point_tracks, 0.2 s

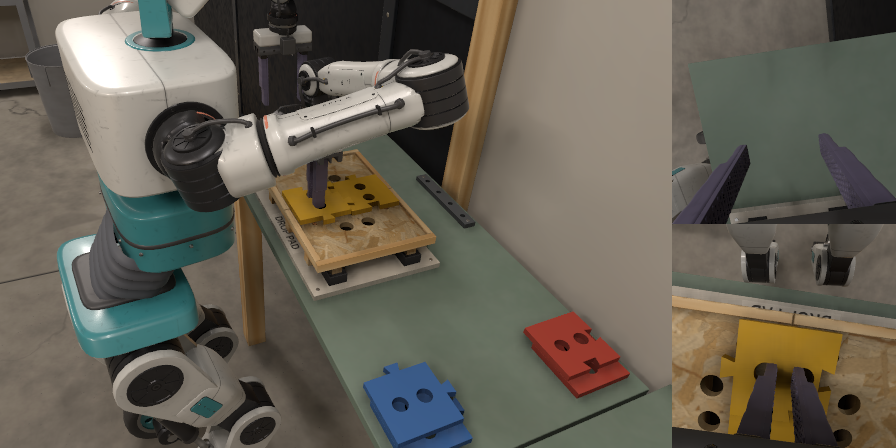R -41 -53 1119, -5 80 60, -40 -57 72, 17. L -131 -315 1361, -6 80 60, 91 -20 35, 80. Base. Camera 707, 5 -80 -60
0: (316.8, 145.4, 1.047)
1: (318.4, 202.1, 1.106)
2: (311.7, 192.4, 1.133)
10: (282.0, 48.4, 1.289)
11: (301.0, 93.6, 1.379)
12: (262.7, 98.6, 1.343)
base: (0.000, 0.000, 0.000)

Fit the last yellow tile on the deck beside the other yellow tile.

0: (316.8, 147.2, 1.050)
1: (318.2, 203.3, 1.110)
2: (311.8, 194.2, 1.135)
10: (282.0, 48.4, 1.289)
11: (301.0, 93.7, 1.379)
12: (262.7, 98.6, 1.343)
